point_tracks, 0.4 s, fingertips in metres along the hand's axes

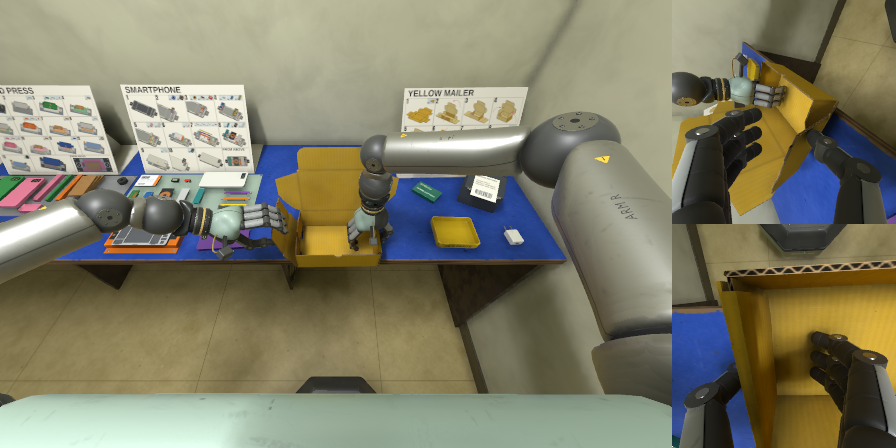R 98 48 748, 3 62 79, -100 6 0, 60, tips 0 -39 145, 23 39 147, 0 38 147, -23 38 147. L -151 22 611, 82 17 54, -50 66 55, 51, tips 0 36 145, 23 -34 147, 0 -33 147, -23 -33 146. Base. Head 0 52. Camera 642, 0 -61 -79
0: (370.6, 213.2, 0.654)
1: (380.7, 238.1, 0.749)
2: (354.2, 239.7, 0.748)
3 thumb: (0.000, -0.039, 0.145)
4 index: (0.023, 0.039, 0.147)
5 middle: (0.000, 0.038, 0.147)
6 ring: (-0.023, 0.038, 0.147)
10: (221.5, 223.7, 0.546)
11: (268.6, 240.8, 0.631)
12: (279.2, 222.1, 0.591)
13 thumb: (0.000, 0.036, 0.145)
14 index: (0.023, -0.034, 0.147)
15 middle: (0.000, -0.033, 0.147)
16 ring: (-0.023, -0.033, 0.146)
base: (0.000, 0.000, 0.000)
head: (0.001, 0.907)

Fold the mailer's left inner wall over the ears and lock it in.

0: (370.0, 214.8, 0.658)
1: (381.1, 239.4, 0.752)
2: (354.0, 241.3, 0.752)
3 thumb: (0.000, -0.040, 0.145)
4 index: (0.023, 0.038, 0.147)
5 middle: (0.000, 0.039, 0.147)
6 ring: (-0.023, 0.041, 0.147)
10: (246.6, 222.9, 0.549)
11: (293.4, 237.8, 0.627)
12: (302.7, 218.7, 0.585)
13 thumb: (0.000, 0.033, 0.145)
15 middle: (0.000, -0.034, 0.147)
